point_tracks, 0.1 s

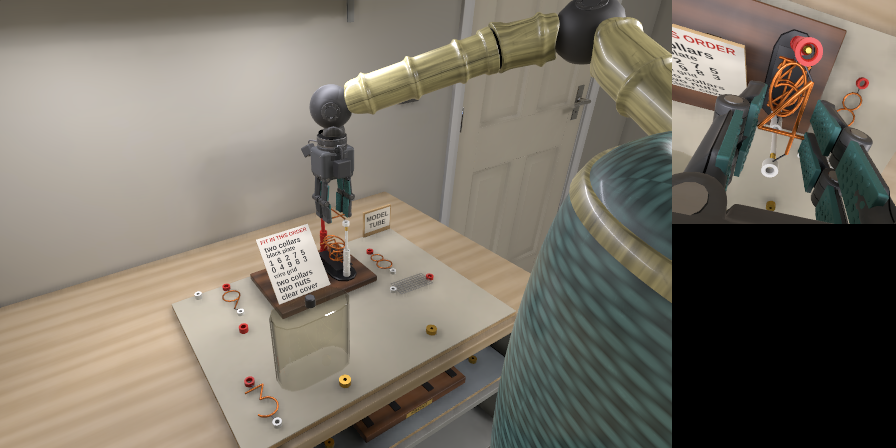R -5 -33 1005, 2 88 48, 85 -27 45, 40. Base. Camera 648, -2 -87 -49
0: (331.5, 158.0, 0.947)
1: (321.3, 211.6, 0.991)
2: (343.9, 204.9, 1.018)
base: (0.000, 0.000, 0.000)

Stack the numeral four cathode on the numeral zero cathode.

0: (331.6, 161.1, 0.951)
1: (323.0, 213.8, 0.998)
2: (342.5, 207.8, 1.021)
